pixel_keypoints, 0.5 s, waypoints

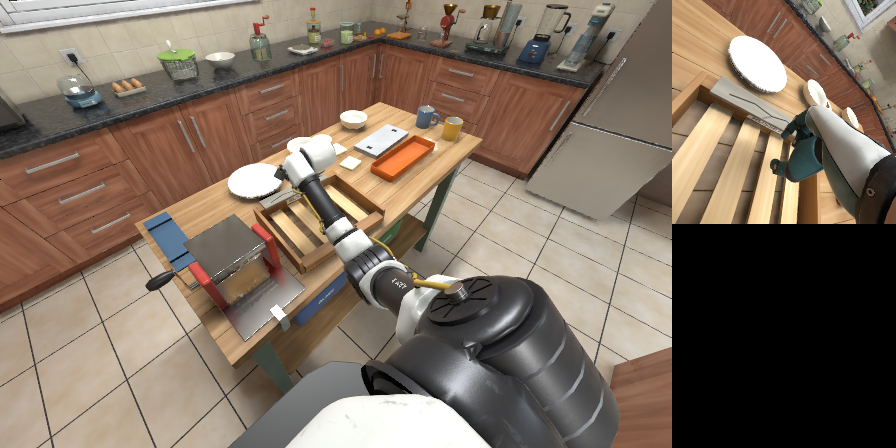R -90 -111 830, 8 62 78, -48 -66 57, 23, tips 15 21 124, 15 73 125, 7 44 74, -10 40 66, -22 39 59. Base. Head -41 48. Camera 656, 0 -67 -74

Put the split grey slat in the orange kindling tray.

R443392549460436552454426548t500500500i500500500m500500499r500500500l500500500 B500500500 E501500
